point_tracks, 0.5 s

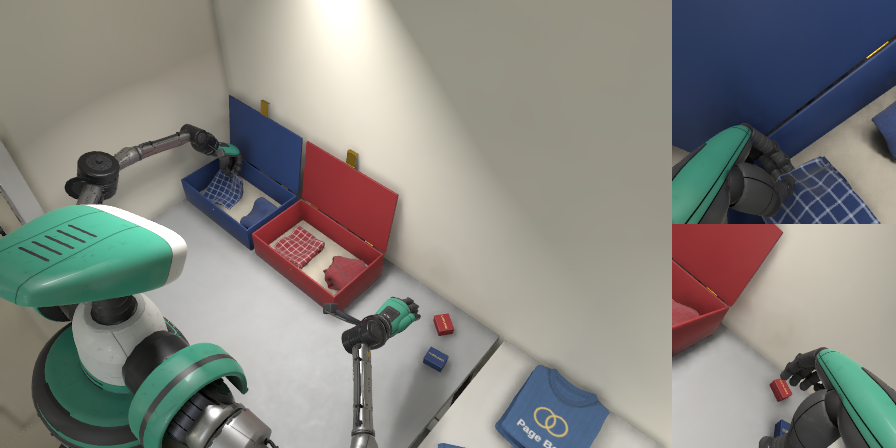R 135 238 1237, 18 50 85, 59 -74 32, 70, tips 15 4 124, 21 89 126, 4 89 125, -12 90 121, -27 92 108. L -342 -163 1709, -4 73 69, -69 48 -55, 0, tips 16 -44 121, 21 -57 125, 4 -56 125, -13 -52 122, -27 -54 109. Base. Camera 1205, -1 -69 -73
0: (387.2, 304.6, 1.135)
1: (381.3, 338.6, 1.223)
2: (402.2, 308.3, 1.251)
3: (0.015, 0.004, 0.124)
4: (0.021, 0.089, 0.126)
5: (0.004, 0.089, 0.125)
6: (-0.012, 0.090, 0.121)
7: (-0.027, 0.092, 0.108)
10: (227.1, 142.9, 1.627)
11: (228.5, 174.6, 1.704)
12: (233.4, 172.0, 1.715)
13: (0.016, -0.044, 0.121)
14: (0.021, -0.057, 0.125)
15: (0.004, -0.056, 0.125)
16: (-0.013, -0.052, 0.122)
17: (-0.027, -0.054, 0.109)
base: (0.000, 0.000, 0.000)

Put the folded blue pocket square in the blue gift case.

5: (0.004, 0.088, 0.125)
6: (-0.012, 0.090, 0.122)
10: (228.5, 144.7, 1.634)
11: (230.4, 175.7, 1.713)
12: (235.2, 173.0, 1.723)
13: (0.018, -0.057, 0.115)
14: (0.020, -0.045, 0.121)
15: (0.004, -0.052, 0.123)
16: (-0.013, -0.053, 0.122)
